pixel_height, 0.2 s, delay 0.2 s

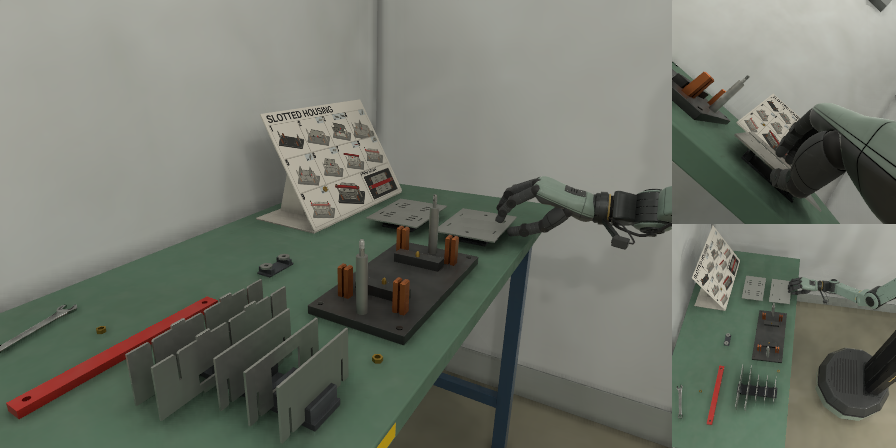R 367 346 973, -64 64 42, -61 -76 23, 19, tips 20 37 149, 27 75 150, 5 75 150, -16 76 145. Base. Camera 390, -1 33 94, 100 2 0

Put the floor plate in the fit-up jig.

R497224033499501499499t500500500i500500500m500500500r500501500 B500500500
